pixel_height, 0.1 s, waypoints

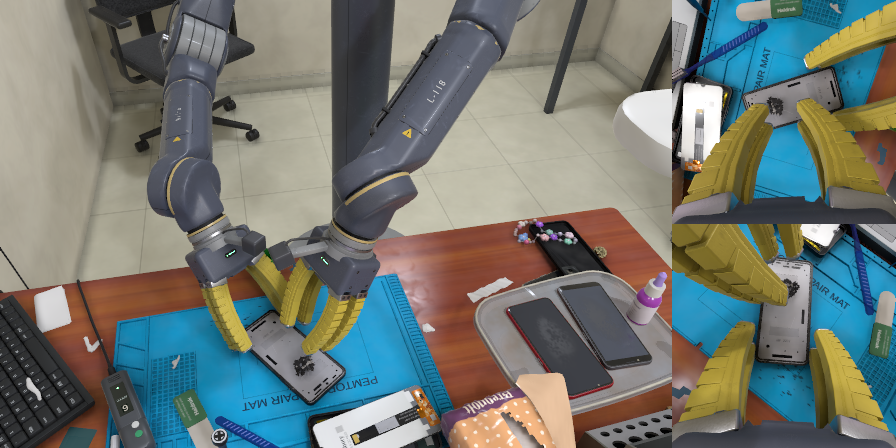R -103 647 484, 46 77 -45, -70 0 -72, 72. L -42 612 448, -38 89 -26, -57 0 82, 33. Camera 669, 0 67 74, 100 0 0

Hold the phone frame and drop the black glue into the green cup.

R264326021500489500496 L303333055500500500499
